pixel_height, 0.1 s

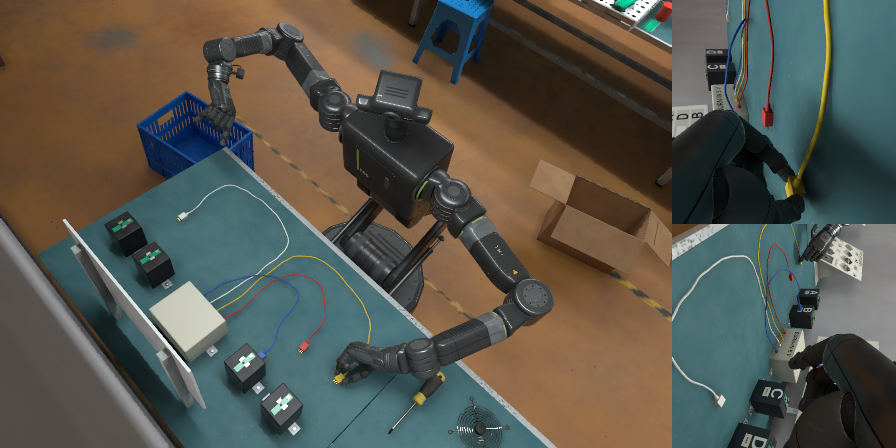R -247 1027 1017, -50 71 -50, 70 0 -71, 72, tips 15 -12 123, 15 106 124, 6 43 74, -10 40 67, -22 39 60. L 151 1200 381, -55 71 -45, 63 0 -78, 4, tips 15 -33 124, 17 -61 126, 7 -44 67, -10 -40 59, -21 -40 53. Base. Camera 1221, 9 82 57, 99 -11 0

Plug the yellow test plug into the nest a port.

R209129194500500500499t500500500i500500500m500500500r500500500l500500500 L340372046500498500496t502485495i502515495m500500497r500499499l500499498 B500500500
